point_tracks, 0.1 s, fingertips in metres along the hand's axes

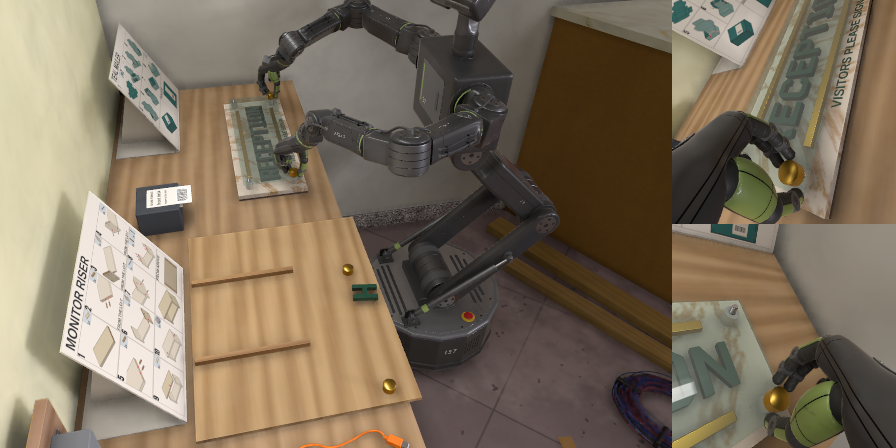R -228 -455 1945, 0 76 65, -77 -42 49, 30, tips 14 24 124, 24 68 125, 6 69 126, -10 40 61, -22 40 55. L -120 -153 1597, -1 76 65, 83 37 -42, 29, tips 14 -25 124, 24 -69 125, 6 -69 125, -10 -41 61, -22 -40 55. Base. Camera 984, 1 -76 -65
0: (266.6, 58.5, 1.868)
1: (274.4, 93.7, 1.933)
2: (264.1, 89.3, 1.957)
3 thumb: (0.014, 0.024, 0.124)
4 index: (0.024, 0.068, 0.125)
5 middle: (0.006, 0.069, 0.126)
6 ring: (-0.010, 0.040, 0.061)
7 little: (-0.022, 0.040, 0.055)
10: (290.9, 132.5, 1.519)
11: (299.6, 171.9, 1.586)
12: (285.7, 166.2, 1.607)
13 thumb: (0.014, -0.025, 0.124)
14 index: (0.024, -0.069, 0.125)
15 middle: (0.006, -0.069, 0.125)
16 ring: (-0.010, -0.041, 0.061)
17 little: (-0.022, -0.040, 0.055)
base: (0.000, 0.000, 0.000)

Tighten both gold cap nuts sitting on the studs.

0: (266.6, 58.5, 1.868)
1: (275.7, 92.7, 1.940)
2: (262.8, 90.3, 1.953)
4 index: (0.023, 0.069, 0.125)
6 ring: (-0.010, 0.041, 0.064)
7 little: (-0.021, 0.040, 0.057)
10: (290.8, 132.3, 1.519)
11: (300.9, 170.3, 1.592)
12: (284.2, 167.4, 1.602)
16 ring: (-0.010, -0.040, 0.065)
17 little: (-0.021, -0.040, 0.058)
